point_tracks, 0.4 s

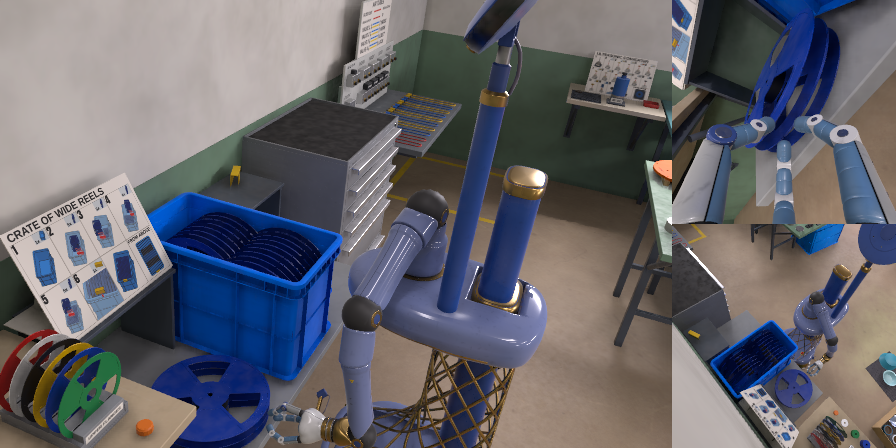R -165 524 1618, -92 -3 39, 13 91 38, 26, tips 0 -21 147, 19 11 147, -18 11 147. Base. Camera 1293, 10 -88 -47
0: (313.9, 425.9, 1.571)
1: (271.9, 411.8, 1.609)
2: (274.8, 425.5, 1.627)
3: (0.000, -0.021, 0.147)
4: (0.019, 0.011, 0.147)
5: (-0.018, 0.011, 0.147)
base: (0.000, 0.000, 0.000)

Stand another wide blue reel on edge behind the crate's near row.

0: (301.9, 421.7, 1.580)
1: (260.9, 410.1, 1.622)
2: (263.0, 419.1, 1.633)
3: (0.000, -0.012, 0.147)
4: (0.011, 0.007, 0.147)
5: (-0.010, 0.006, 0.147)
